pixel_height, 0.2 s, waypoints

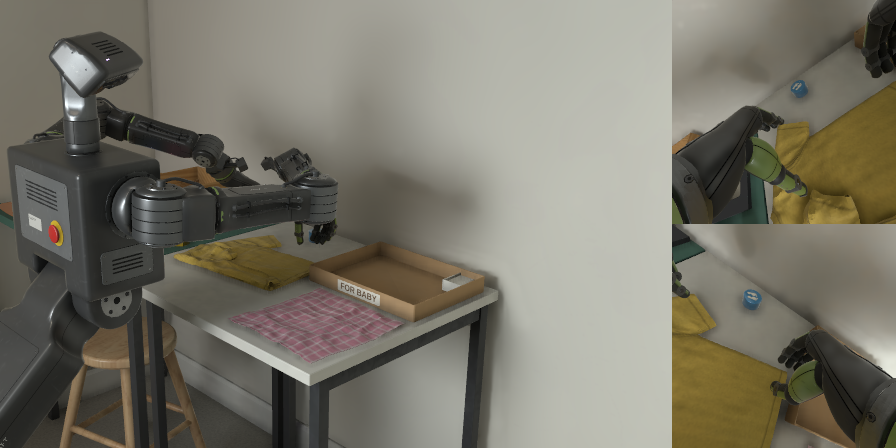R -57 677 1954, -14 99 0, 71 10 69, 30, tips 15 24 125, 21 70 126, 4 69 125, -12 70 121, -28 72 109. L -209 670 2071, 6 100 -4, -68 1 -73, 96, tips 16 12 123, 21 -103 125, 4 -106 125, -13 -107 122, -28 -104 102. Base. Camera 753, 1 31 95, 100 -2 0

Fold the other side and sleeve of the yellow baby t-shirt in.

R307237074500500500499t500500500i500500500m500501500r500499500l500500500 L250219080500500500500t500500500i500498500m500499500r500500500l501500500 B499500500
